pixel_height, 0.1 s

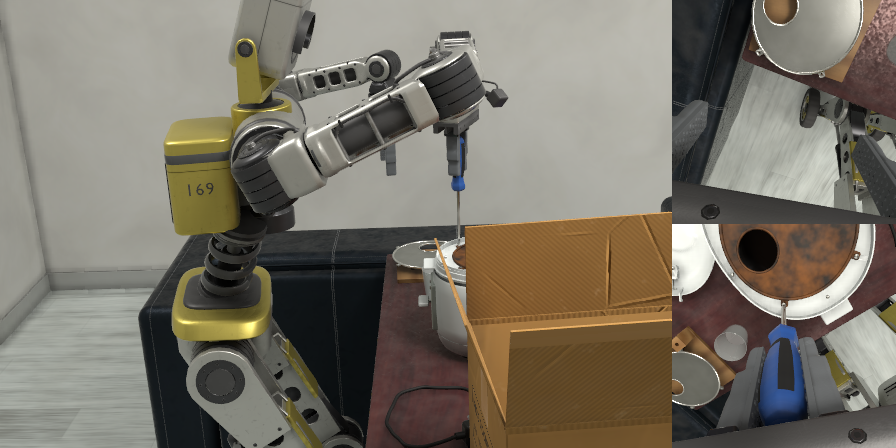R 184 492 1668, -1 100 1, -44 1 -90, 24. L 74 576 2020, 0 100 0, 6 0 -100, 110. Base. Camera 817, -2 33 94, 100 7 0

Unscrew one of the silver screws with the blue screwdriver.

R456165325499559500476 L387161241
